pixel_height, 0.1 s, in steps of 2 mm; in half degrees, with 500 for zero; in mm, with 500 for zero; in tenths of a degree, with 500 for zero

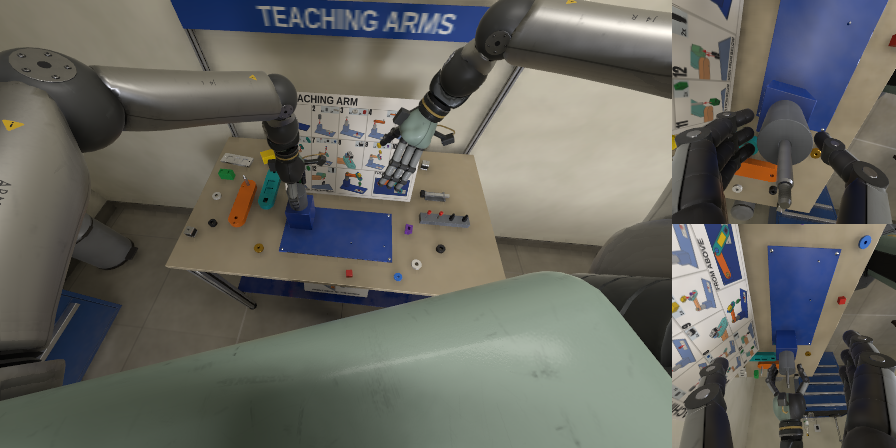R 132 439 443, -41 91 -1, 1 0 -100, 126, tips 0 -75 145, 23 74 147, 0 74 147, -23 74 147. L -121 568 445, 0 100 1, 9 1 -100, 69, tips 0 45 145, 23 -42 146, 0 -43 147, -23 -42 147. Base. Camera 1556, 0 86 50, 100 0 0

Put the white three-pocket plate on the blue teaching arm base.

R387160558 L295190496500500500499t500499500i500500500r500500500
